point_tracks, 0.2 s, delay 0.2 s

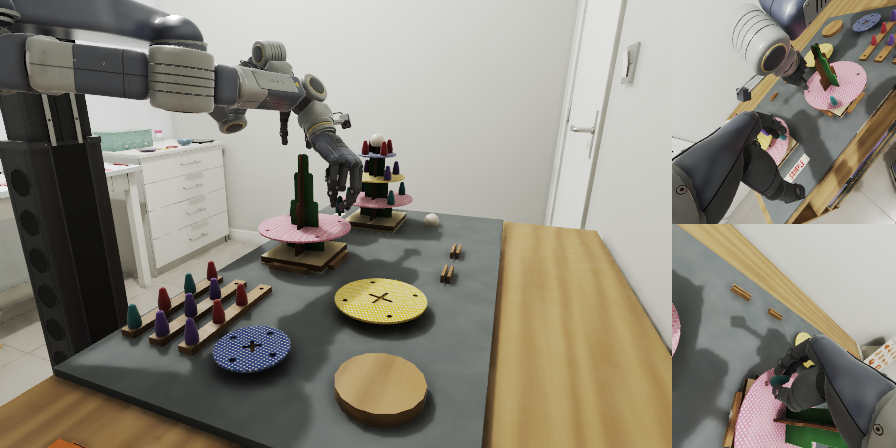R 9 -44 829, -11 98 17, 74 20 -65, 11, tips 15 33 124, 24 59 126, 6 59 126, -10 40 64, -21 40 57. L -95 -204 1009, 0 95 30, -74 -20 65, 81, tips 15 1 124, 23 -95 125, 6 -95 125, -10 -41 66, -22 -39 59. Base. Camera 326, 0 -95 -30
0: (346.1, 141.3, 0.808)
1: (333.6, 200.0, 0.839)
2: (345.0, 202.5, 0.819)
3: (0.015, 0.033, 0.124)
4: (0.024, 0.059, 0.126)
5: (0.006, 0.059, 0.126)
6: (-0.010, 0.040, 0.064)
7: (-0.021, 0.040, 0.057)
10: (295.1, 89.3, 0.972)
11: (283.2, 139.0, 1.041)
12: (310.9, 142.0, 0.976)
13: (0.015, 0.001, 0.124)
14: (0.023, -0.095, 0.125)
15: (0.006, -0.095, 0.125)
16: (-0.010, -0.041, 0.066)
17: (-0.022, -0.039, 0.059)
base: (0.000, 0.000, 0.000)

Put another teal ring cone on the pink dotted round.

0: (346.4, 145.9, 0.813)
1: (334.6, 204.2, 0.843)
2: (344.5, 206.5, 0.825)
3: (0.015, 0.035, 0.124)
4: (0.023, 0.058, 0.125)
5: (0.006, 0.058, 0.125)
6: (-0.010, 0.040, 0.063)
10: (295.1, 89.3, 0.973)
11: (283.3, 139.0, 1.041)
12: (311.0, 142.0, 0.976)
13: (0.015, 0.002, 0.124)
14: (0.023, -0.095, 0.126)
15: (0.005, -0.095, 0.125)
17: (-0.021, -0.040, 0.059)
